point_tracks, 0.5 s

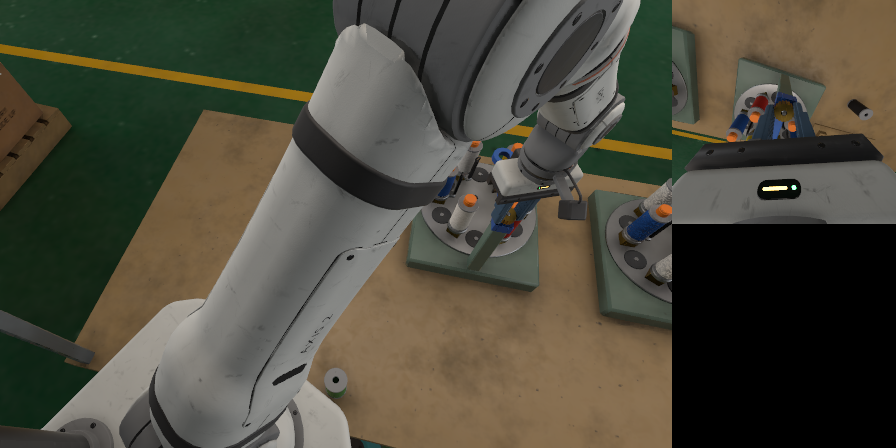R 284 -17 661, 0 51 86, -99 15 -8, 27. Base. Camera 1605, -1 -51 -86
0: (539.5, 166.5, 0.558)
1: (521.3, 210.5, 0.663)
2: (494.2, 214.6, 0.660)
base: (0.000, 0.000, 0.000)

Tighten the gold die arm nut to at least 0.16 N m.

0: (539.6, 165.0, 0.558)
1: (514.0, 213.5, 0.659)
2: (501.9, 208.9, 0.664)
